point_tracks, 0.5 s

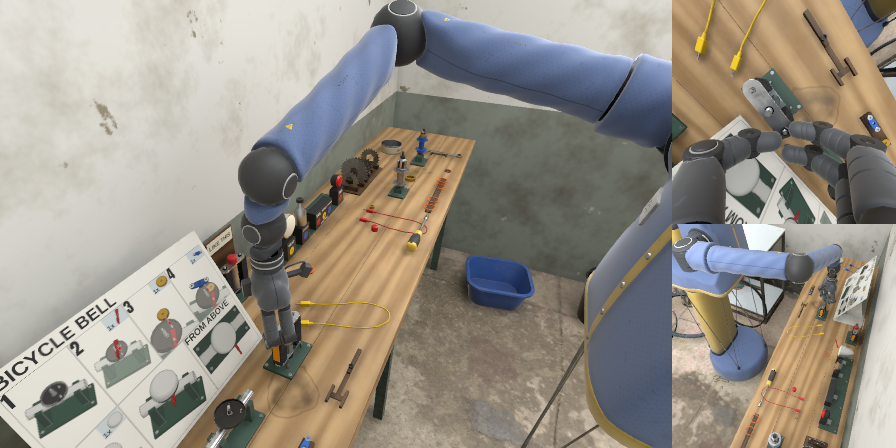R -127 224 806, -2 85 53, 40 49 -77, 3, tips 0 -14 159, 15 15 161, -15 8 159. Base. Camera 736, 2 -84 -54
0: (268.8, 288.1, 0.742)
1: (271.3, 328.7, 0.815)
2: (274.4, 336.7, 0.797)
3: (0.000, -0.014, 0.159)
4: (0.015, 0.015, 0.161)
5: (-0.015, 0.008, 0.159)
base: (0.000, 0.000, 0.000)

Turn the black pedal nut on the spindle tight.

0: (270.9, 289.4, 0.738)
1: (270.5, 332.5, 0.805)
2: (279.1, 335.6, 0.798)
3: (0.000, -0.009, 0.158)
4: (0.015, 0.009, 0.160)
5: (-0.015, 0.009, 0.160)
